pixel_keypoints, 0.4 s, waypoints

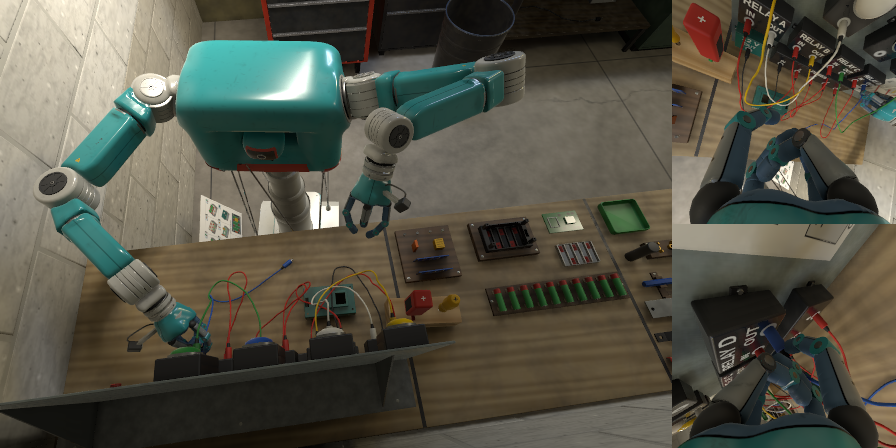R -296 280 772, 48 77 41, 20 -55 81, 0, tips 0 22 80, 9 0 120, 0 -7 98, -7 0 119. L 55 14 727, -19 86 48, -24 44 -87, 0, tips 0 -22 80, 15 0 123, 0 8 98, -15 0 123. Base. Camera 1860, 1 -42 -91

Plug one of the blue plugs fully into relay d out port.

R330634498364693496370681496t500501505i482500489m500491489r516500489 L539433499524514500526507500t500499505i500500500m500509489r500500500 B500500500
